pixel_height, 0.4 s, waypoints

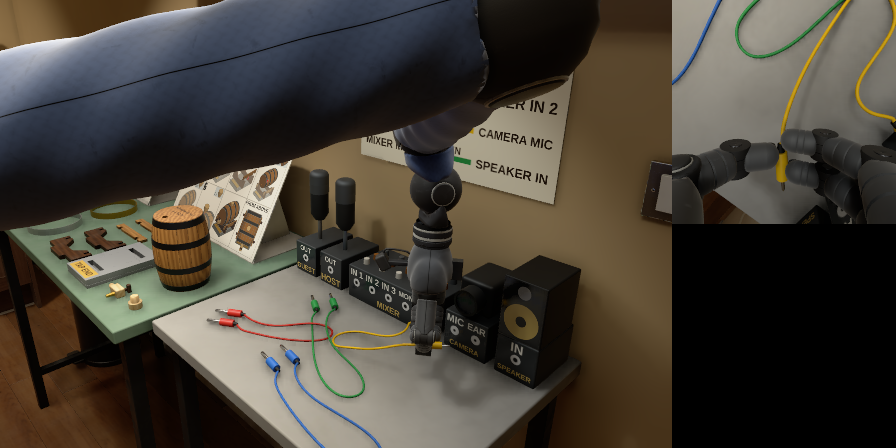R 143 525 771, -2 100 -7, 21 7 98, 3, tips 0 -16 158, 15 6 160, -15 12 160. Camera 595, 0 37 93, 100 0 0

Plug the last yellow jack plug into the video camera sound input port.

R425334070506440500497t500505497i500496497m500496498
